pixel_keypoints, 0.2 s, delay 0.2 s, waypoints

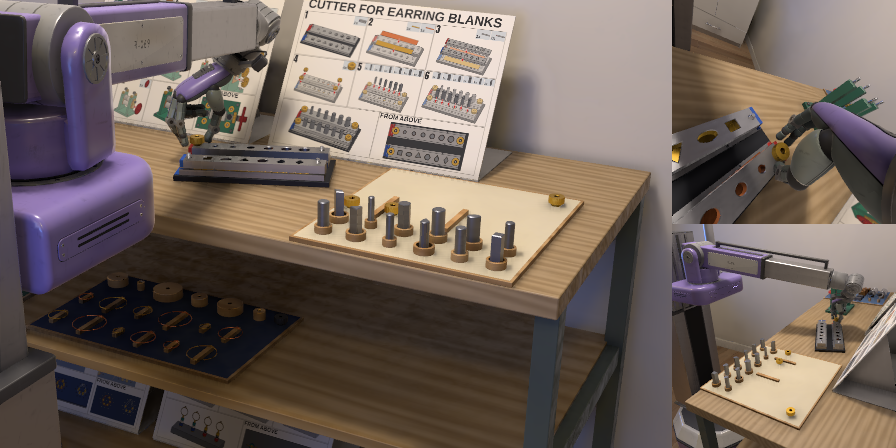R -249 -154 1943, -4 93 36, -95 7 -29, 29, tips 7 26 121, 24 70 122, 7 70 123, -9 32 78, -19 32 71. Base. Camera 626, 1 -93 -37

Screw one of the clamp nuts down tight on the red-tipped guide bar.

R360272500372371500348372500t507499501i499495501m500494500r500500499l501500500 B500500500
